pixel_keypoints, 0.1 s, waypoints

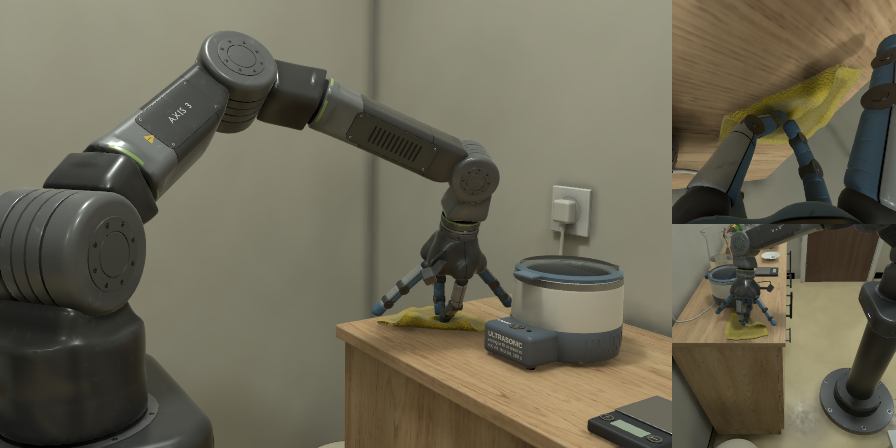R 174 142 1130, -8 87 48, -21 -49 85, 0, tips 0 -7 149, 111 0 132, 0 9 150, -111 0 132. Camera 1148, 0 -99 -16

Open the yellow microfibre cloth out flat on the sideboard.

R620523492611625490604611493t500513493i493500506m500479489r507500506
